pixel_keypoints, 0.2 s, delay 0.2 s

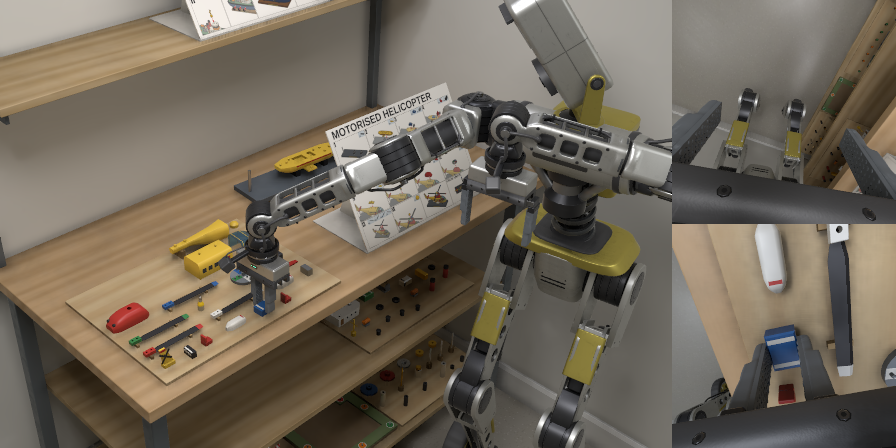R -152 167 1911, -2 84 54, -75 -37 55, 25. L 288 7 1632, -2 84 54, -82 -32 47, 110. Base. Camera 1200, 2 -84 -54

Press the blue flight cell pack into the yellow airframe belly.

R426542498431615502424610494 L665417500 B500500500
